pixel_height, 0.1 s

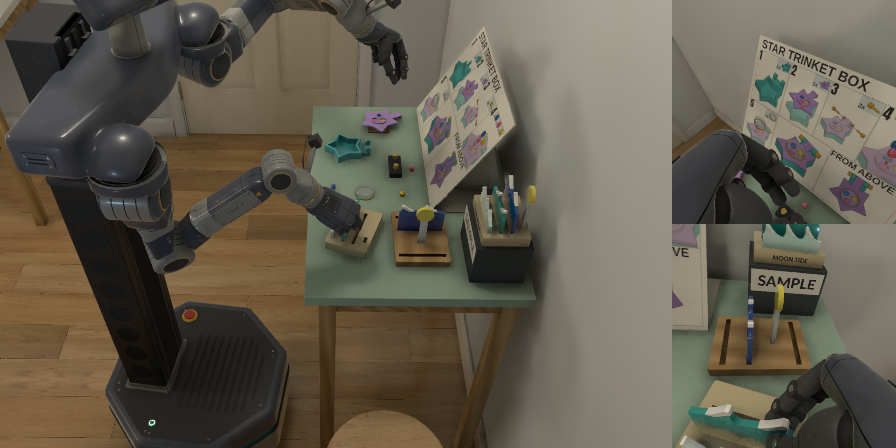R 35 1026 1019, 14 90 41, 91 5 -42, 2, tips 15 37 124, 24 53 126, 5 55 125, -10 42 56, -22 42 51. L 145 801 1250, 31 88 -37, -51 -18 -84, 13, tips 15 -33 124, 24 -60 126, 6 -61 125, -10 -40 66, -22 -39 59. Base. Camera 1103, 1 71 70, 100 -1 0

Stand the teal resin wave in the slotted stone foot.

R345221072504498496498t504522491i496487495m500490495r500501500l500500500 L396075302500500500501t500501500i500500500m500500500r500500500l500500500
